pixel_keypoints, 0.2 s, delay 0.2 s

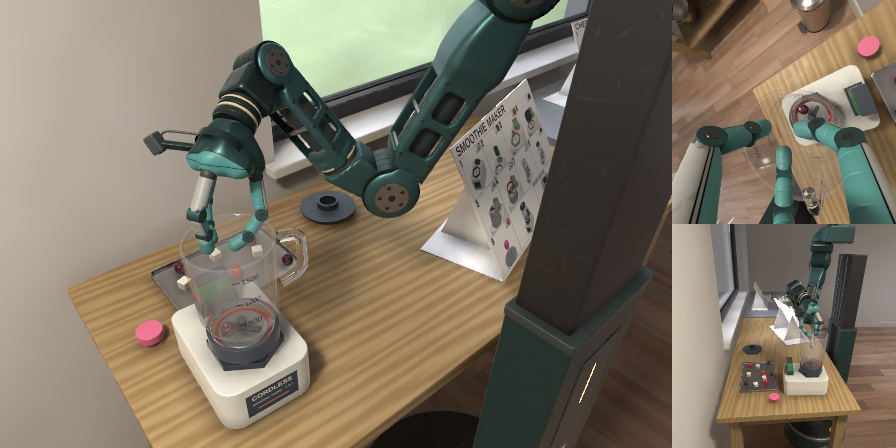R -159 22 716, -14 96 22, 35 -16 92, 28, tips 0 -25 152, 18 11 151, -18 10 151. Base. Camera 742, -2 -81 -59

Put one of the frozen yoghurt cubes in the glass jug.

R391391500371528494394516507t500497501i504502501m494504502 B500500500
